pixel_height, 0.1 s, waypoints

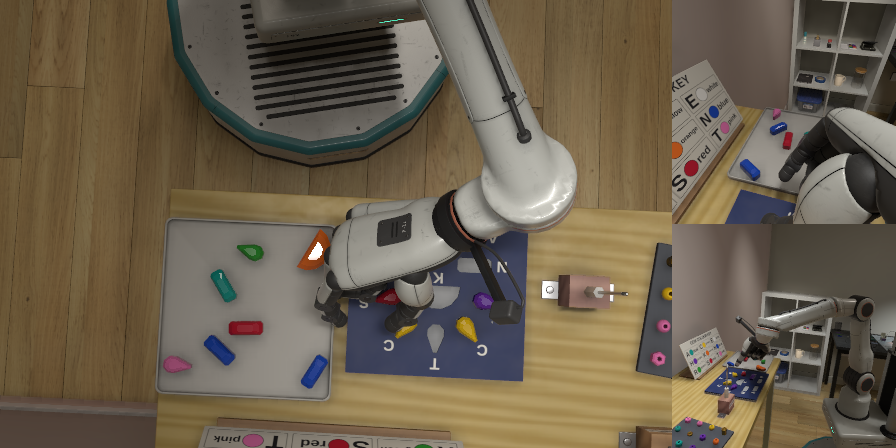R 36 940 -50, -5 85 -52, -99 0 10, 25, tips 21 34 176, 21 100 178, 9 61 104, -14 57 89, -31 56 81. Base. Camera 1011, 0 100 7, 100 0 0

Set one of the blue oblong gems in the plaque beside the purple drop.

R338346062499528500499t500501500i500498500m500501501r500500504l500500503 B499500500
